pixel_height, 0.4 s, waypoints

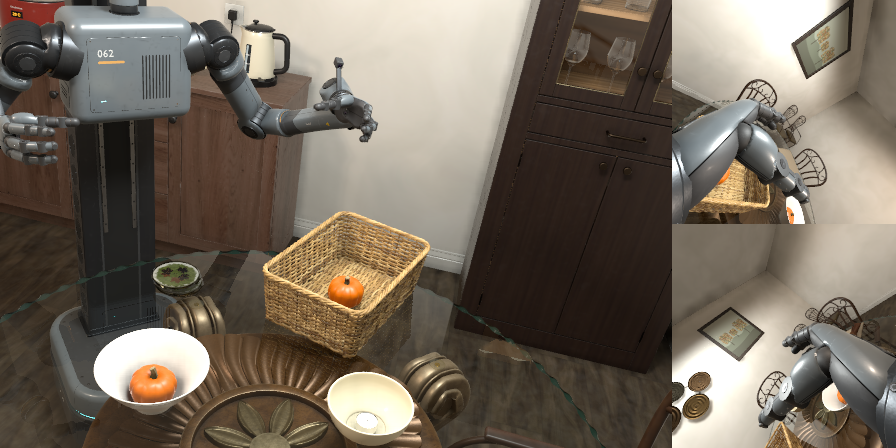R -429 474 1091, 99 -11 3, 1 -12 -99, 96, tips 17 -13 122, 29 106 124, 6 107 125, -18 107 121. L 76 490 1388, -44 -8 -90, -89 -6 44, 96, tips 17 13 122, 29 -106 124, 6 -107 125, -18 -107 121. Camera 866, 6 48 87, 99 -12 0

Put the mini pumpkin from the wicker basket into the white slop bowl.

R061146361 L340127346
